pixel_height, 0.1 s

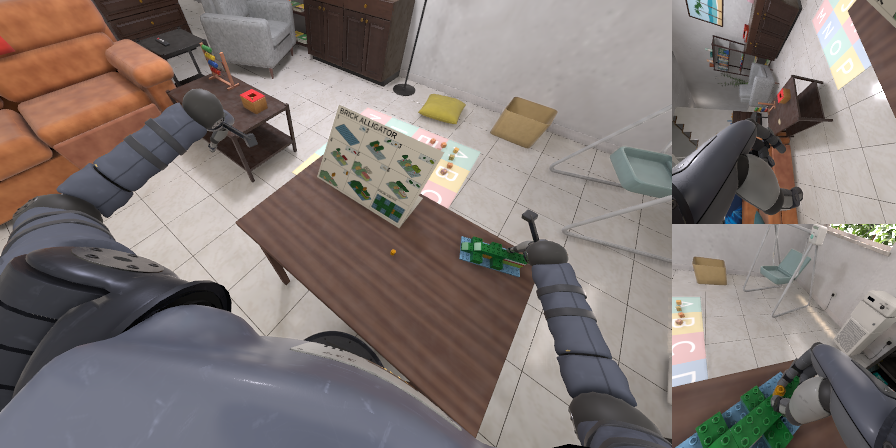R 581 657 321, -6 93 37, 99 -1 17, 3, tips 15 34 124, 16 59 125, 7 45 63, -10 43 56, -22 42 51. L -350 430 567, -57 82 11, -19 0 -98, 34, tips 15 -13 124, 15 -80 125, 6 -44 74, -10 -40 66, -21 -39 59. Base. Camera 731, 0 84 54, 100 0 0

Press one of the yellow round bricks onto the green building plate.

R513249069500500500497t502512497i502489496m500499500r500499500l500500500 L217140301t500500500i500500500m500500500r500500500l499500500 B500500500
